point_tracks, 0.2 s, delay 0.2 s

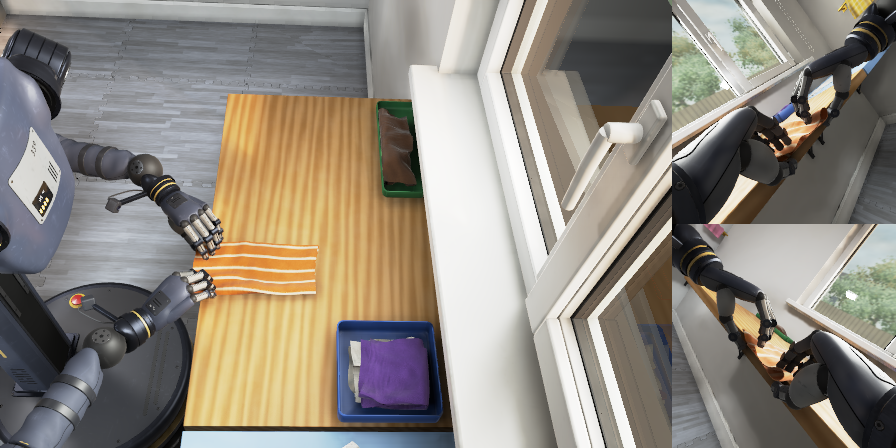R -279 131 1232, 43 4 90, 53 -82 -22, 19, tips 15 31 124, 21 64 125, 4 66 125, -12 63 122, -28 65 109. L -280 59 1285, 45 84 31, -54 -2 84, 20, tips 15 -29 124, 21 -64 125, 4 -64 125, -13 -63 122, -27 -65 110. Base. Camera 1846, 5 -59 -80
0: (155.6, 291.7, 1.124)
1: (192.2, 295.7, 1.236)
2: (201.6, 280.4, 1.228)
3: (0.015, 0.031, 0.124)
4: (0.021, 0.064, 0.125)
5: (0.004, 0.066, 0.125)
6: (-0.012, 0.063, 0.122)
7: (-0.028, 0.065, 0.109)
10: (172.1, 202.4, 1.248)
11: (198.9, 250.3, 1.302)
12: (205.7, 251.5, 1.268)
13: (0.015, -0.029, 0.124)
14: (0.021, -0.064, 0.125)
15: (0.004, -0.064, 0.125)
16: (-0.013, -0.063, 0.122)
17: (-0.027, -0.065, 0.110)
base: (0.000, 0.000, 0.000)

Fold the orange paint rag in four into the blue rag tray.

0: (153.7, 291.7, 1.123)
1: (193.0, 291.6, 1.234)
2: (199.3, 280.7, 1.227)
3: (0.015, 0.035, 0.124)
4: (0.021, 0.057, 0.125)
5: (0.004, 0.058, 0.125)
6: (-0.012, 0.057, 0.122)
7: (-0.028, 0.058, 0.109)
10: (170.1, 202.3, 1.247)
11: (198.9, 250.6, 1.293)
12: (203.3, 251.0, 1.269)
13: (0.015, -0.036, 0.124)
14: (0.021, -0.058, 0.125)
15: (0.004, -0.057, 0.125)
16: (-0.013, -0.056, 0.122)
17: (-0.027, -0.058, 0.110)
